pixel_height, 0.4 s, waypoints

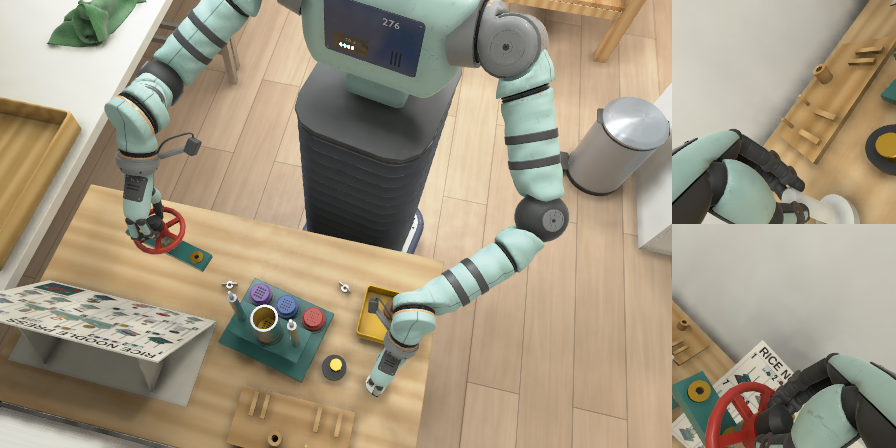R -301 789 395, 0 100 0, -25 0 -97, 20, tips 13 20 104, 20 52 106, 5 53 105. L 101 1076 192, 0 100 0, 42 0 91, 8, tips 12 -26 105, 21 -46 106, 5 -49 105. Base. Camera 1164, 1 89 45, 100 -1 0

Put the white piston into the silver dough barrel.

R153223378500500500485t502520494i499489496m500490495 L377377092500500500492t502488496i498507498m500504498 B500500500
